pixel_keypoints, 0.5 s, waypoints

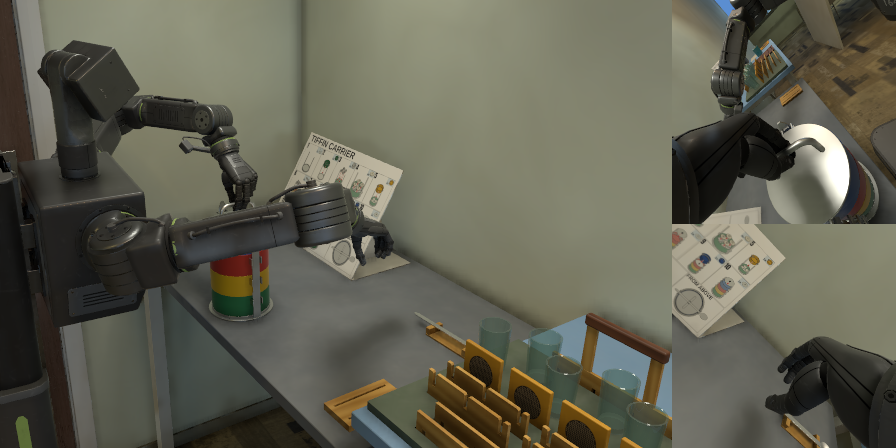R 75 68 1575, 14 86 50, 74 -42 52, 28, tips 12 17 105, 17 63 107, 3 53 102, -10 55 101, -23 59 92. L -218 -37 1596, -2 93 37, -69 -28 67, 0, tips 13 -38 103, 19 -44 105, 5 -41 104, -9 -36 47, -18 -35 43. Base. Camera 820, 2 -93 -38

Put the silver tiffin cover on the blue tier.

R527474500520558495546533505t500473498i496525497m501484461r502477457l505473461 L399395500t502488495i499507497m500506497r500500499l500500500 B500500500
